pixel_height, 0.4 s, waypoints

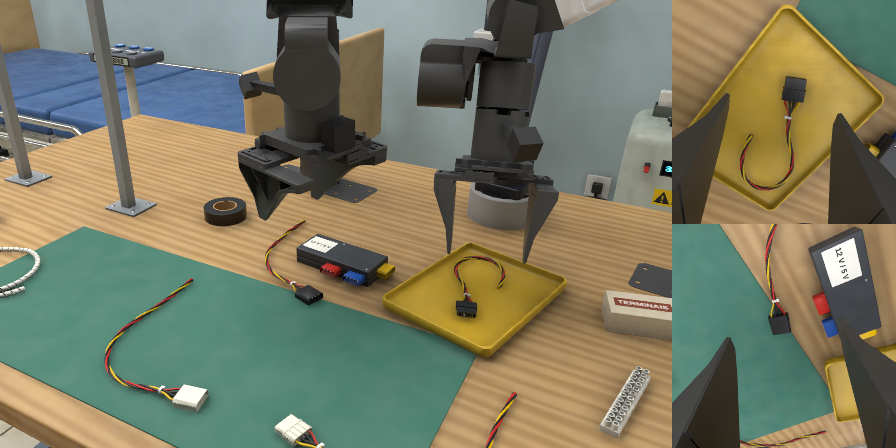R -53 285 631, 1 100 1, 73 -2 69, 75. L 161 308 557, -7 96 -27, -97 0 24, 75. Camera 393, 0 45 89, 100 0 0

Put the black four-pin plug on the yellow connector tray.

R289198108 L514230113500500500500
